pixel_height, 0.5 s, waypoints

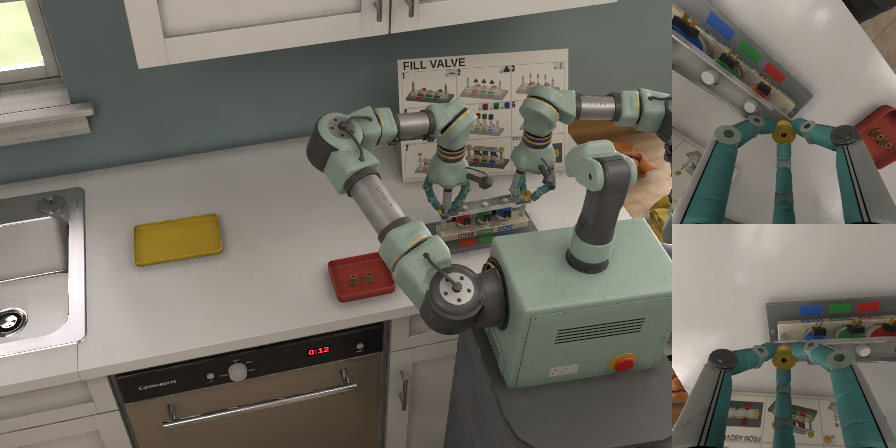R 409 1209 1365, 0 100 0, -94 0 34, 21, tips 0 -18 146, 16 8 146, -17 9 146. L 221 1208 1321, 0 100 -1, -11 -1 -99, 21, tips 0 19 146, 16 -8 146, -16 -9 146. Base. Camera 1312, -1 69 73, 100 2 0

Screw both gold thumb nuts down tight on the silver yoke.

R525192104500501500485t500513494i480496490m518488489 L444206105500500500485t500484493i480511488m520510488 B500500500
